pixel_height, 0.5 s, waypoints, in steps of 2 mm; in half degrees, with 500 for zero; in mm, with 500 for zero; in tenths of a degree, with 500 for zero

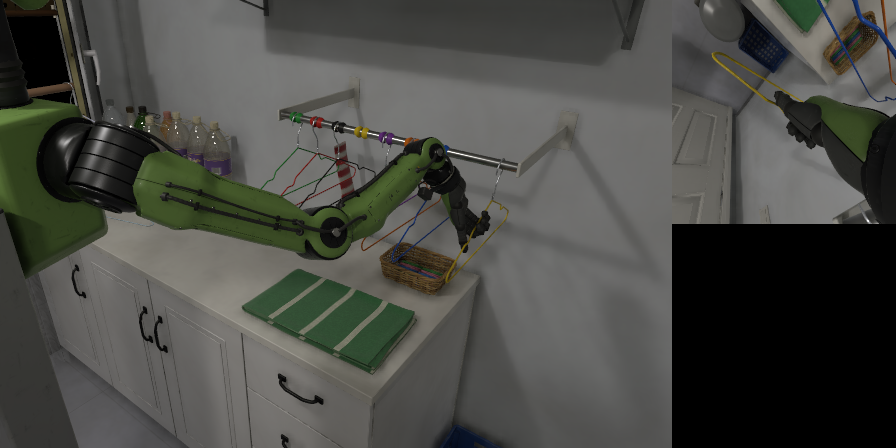R 345 484 930, 89 27 -36, -3 83 55, 0, tips 64 96 79, 22 57 86, 5 58 91, -12 55 85. Base. Camera 1733, 1 46 89, 100 -2 0

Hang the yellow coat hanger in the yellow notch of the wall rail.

R496228623500501503500t500500500i500494488m500493486r500493487 B500500500
